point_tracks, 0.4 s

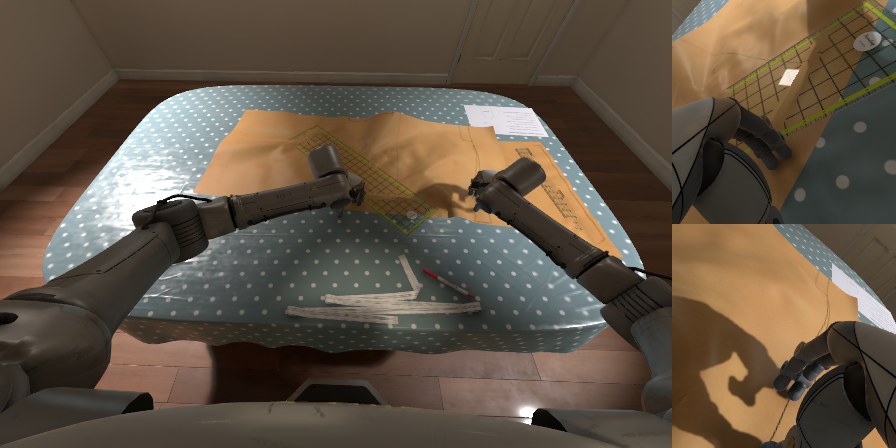R 443 -77 861, 3 58 81, 20 -80 57, 48, tips 13 19 134, 25 83 135, 6 83 135, -10 43 71. L 41 -51 837, -8 67 74, -62 55 -56, 65, tips 12 -11 134, 26 -93 136, 7 -91 135, -11 -44 72. Camera 664, 0 -59 -80
0: (490.5, 171.0, 0.764)
1: (475.1, 207.0, 0.842)
2: (473.2, 191.0, 0.881)
3: (0.013, 0.019, 0.134)
4: (0.025, 0.083, 0.135)
5: (0.006, 0.083, 0.135)
6: (-0.010, 0.043, 0.071)
10: (353.2, 175.4, 0.748)
11: (339.8, 213.7, 0.813)
12: (356.0, 199.6, 0.861)
13: (0.012, -0.011, 0.134)
14: (0.026, -0.093, 0.136)
15: (0.007, -0.091, 0.135)
16: (-0.011, -0.044, 0.072)

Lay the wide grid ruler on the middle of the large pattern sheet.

0: (489.7, 172.6, 0.767)
1: (474.5, 208.1, 0.846)
2: (472.6, 192.1, 0.884)
3: (0.013, 0.019, 0.133)
10: (350.3, 180.8, 0.741)
11: (337.3, 219.1, 0.805)
12: (352.7, 204.9, 0.853)
14: (0.026, -0.087, 0.136)
15: (0.007, -0.091, 0.136)
